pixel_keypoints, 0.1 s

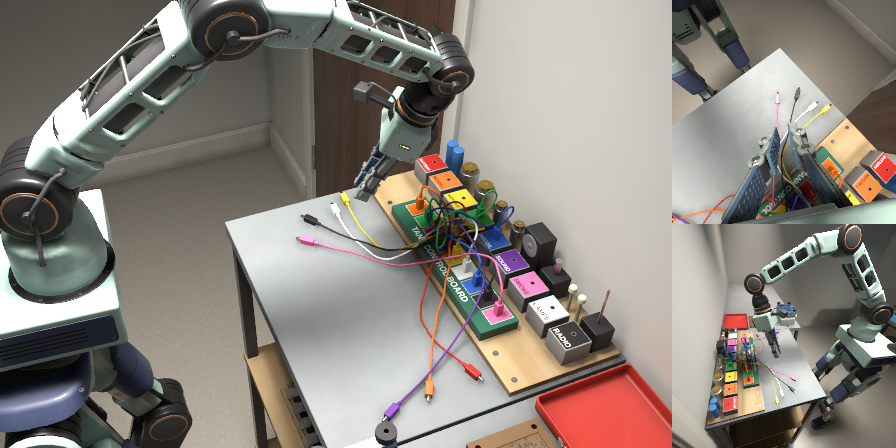R 49 -66 1344, -38 56 73, 8 -77 63, 17. Base. Camera 1009, 0 -74 -67

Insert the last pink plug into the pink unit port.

R553393511512464508515441508
